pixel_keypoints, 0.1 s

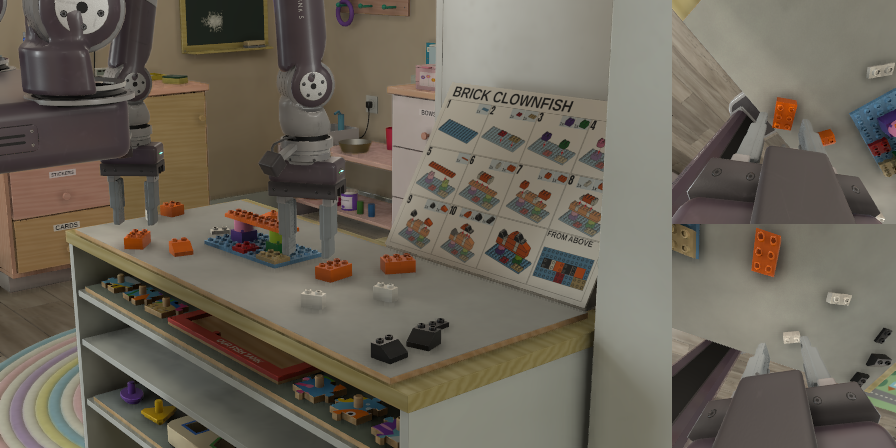R -38 30 1401, 1 97 26, 95 7 -30, 46. L -333 -13 1699, 1 97 25, 99 2 -11, 46. Base. Camera 472, -1 -97 -25

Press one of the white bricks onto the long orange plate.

R475428491454554492498561489 L296381500 B500500500
